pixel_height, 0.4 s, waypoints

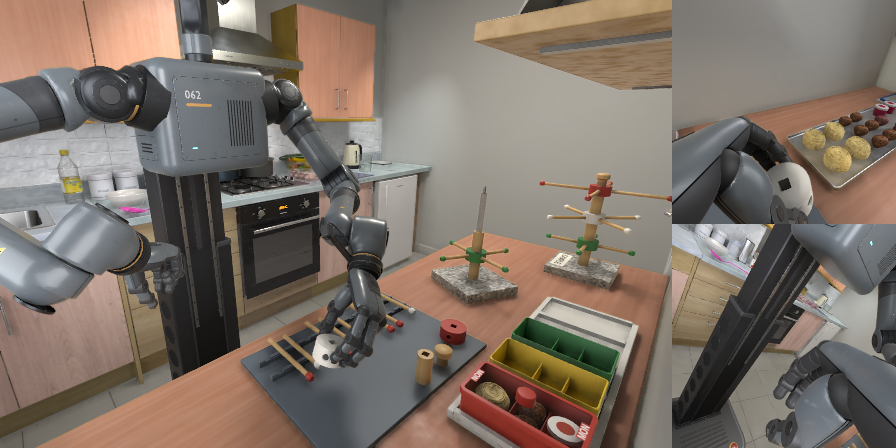R -322 302 549, -5 97 24, 7 -24 97, 22, tips 17 27 123, 25 66 125, 6 66 125, -13 41 66. L -4 353 469, -56 76 -33, -48 3 88, 46, tips 16 -13 124, 26 -75 125, 6 -75 125, -13 -42 56. Base. Camera 474, 0 30 95, 100 0 0

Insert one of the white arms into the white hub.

R227304135499531502501t500499500i500501499m500500500r500500500 L333272216468476533485t505458487i498523494m500523492r500500501 B500500500
